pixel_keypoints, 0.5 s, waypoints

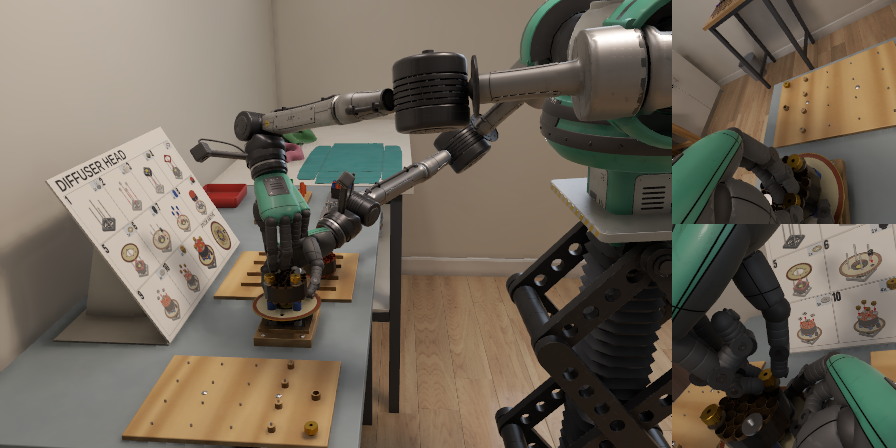R -77 108 935, -7 77 -63, -100 -2 8, 34, tips 17 12 125, 16 79 125, 6 44 72, -10 41 64, -21 39 58. L -97 60 919, 2 94 34, -38 -30 87, 8, tips 16 -35 124, 23 -58 125, 6 -58 124, -10 -43 56, -22 -42 51. Base. Camera 1296, -2 -94 -34

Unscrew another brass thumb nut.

R460515501468602502438600501t497501500i499499500m500500500r500500499l500500500 L434447500437549503440562497t500502500i500497500m500497501r500500500l501501501 B500500500
